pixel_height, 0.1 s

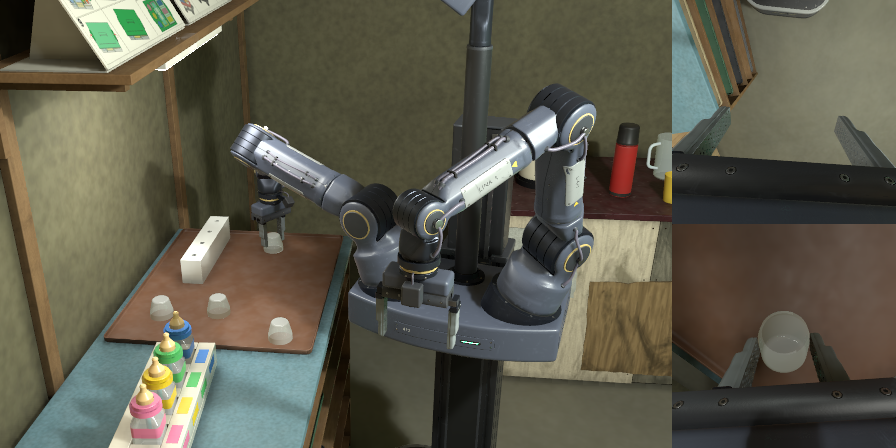R -197 951 1992, 0 100 0, -70 0 -72, 52. L 128 709 1102, 0 100 0, 93 0 -37, 110. Base. Camera 988, -1 41 91, 100 1 0

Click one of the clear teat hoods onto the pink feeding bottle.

R272237040500500500489 L415332280 B500500500
